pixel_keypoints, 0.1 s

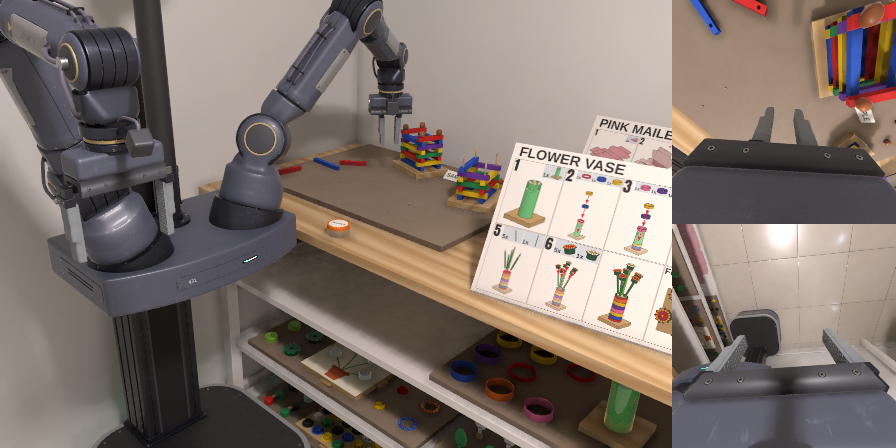R -270 17 817, -1 92 39, -71 27 -65, 110. L 145 -232 1747, 0 92 39, 100 -4 9, 28. Base. Camera 1426, 0 -92 -39

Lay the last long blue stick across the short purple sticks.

R277383500334498500240541500 L537311520544374521528376518
